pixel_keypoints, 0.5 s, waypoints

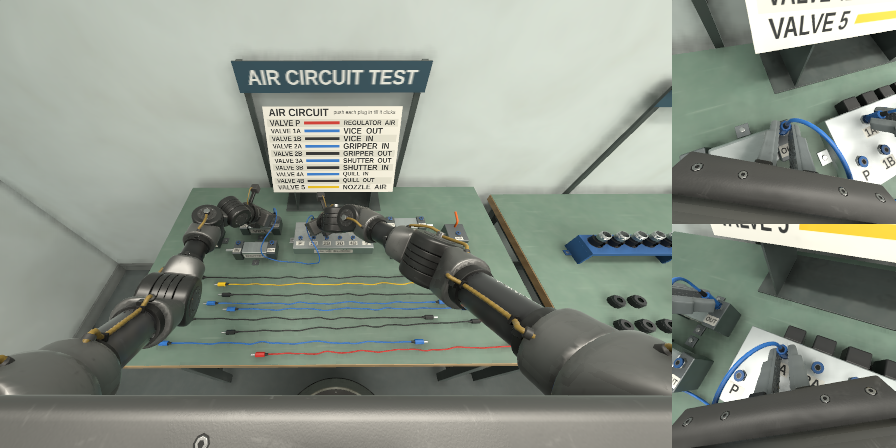R -77 1 906, -36 5 93, 82 -45 35, 13. L -234 -28 919, 33 4 94, 86 40 -31, 14. Base. Head 0 52. Camera 777, 0 -62 -78

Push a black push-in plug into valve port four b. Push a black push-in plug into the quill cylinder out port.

R491494463475502466485493470 L411481462438489465428482469 B500500500
